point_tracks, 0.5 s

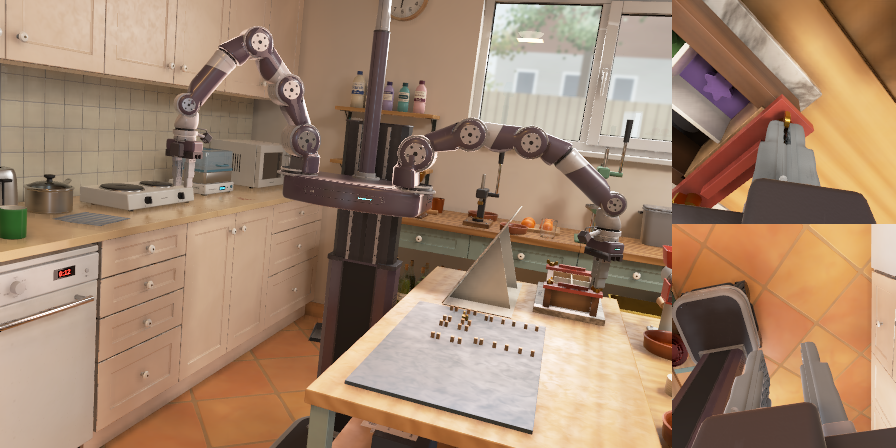R -447 -121 1694, -10 98 17, -93 -15 34, 27. L 726 164 1611, -10 98 17, 26 19 -95, 3. Base. Camera 486, 10 -98 -18
0: (183.8, 140.1, 1.673)
1: (188.4, 182.4, 1.686)
2: (175.0, 180.4, 1.702)
10: (604.6, 239.8, 1.590)
11: (599.8, 283.2, 1.600)
12: (594.1, 280.8, 1.621)
base: (0.000, 0.000, 0.000)

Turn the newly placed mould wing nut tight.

0: (183.8, 140.0, 1.673)
1: (188.5, 182.4, 1.686)
2: (175.1, 180.4, 1.702)
10: (604.6, 239.8, 1.590)
11: (595.5, 282.5, 1.604)
12: (598.8, 281.7, 1.617)
